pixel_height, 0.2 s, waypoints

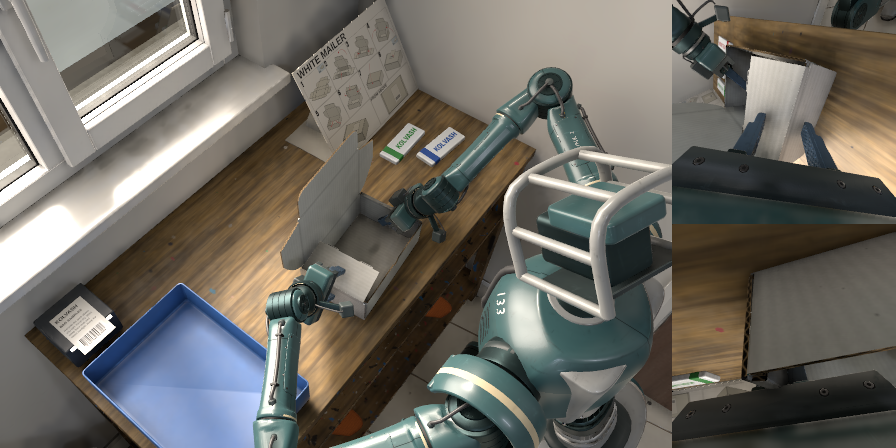R 117 1157 857, -47 82 32, -55 1 -83, 10. L -6 1104 648, 39 67 63, -36 74 -57, 51. Base. Camera 1185, 0 81 59, 100 0 0

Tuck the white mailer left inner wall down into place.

R385218023502501501499 L333282081500500500499 B500500500
